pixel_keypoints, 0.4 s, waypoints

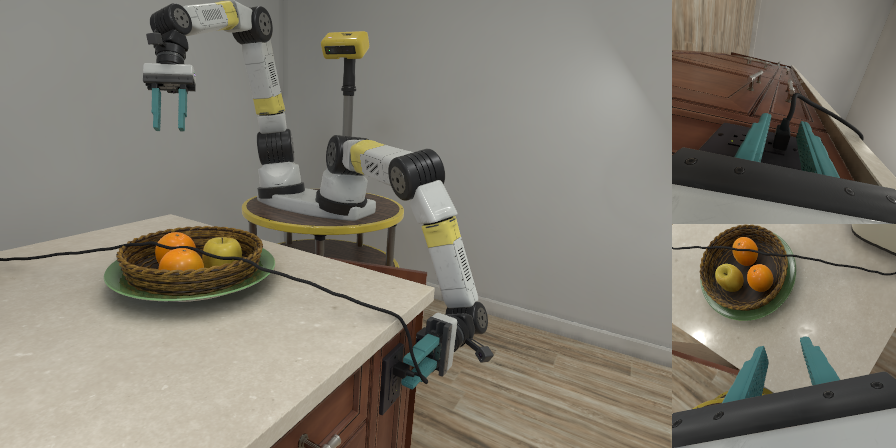R -393 -234 1005, 4 99 -15, -99 2 -15, 44. L 137 268 779, -62 20 -76, 3 -96 -27, 36. Camera 1258, 3 -96 -28

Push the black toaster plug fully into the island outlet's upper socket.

R335280500 L627664535604679538600722539
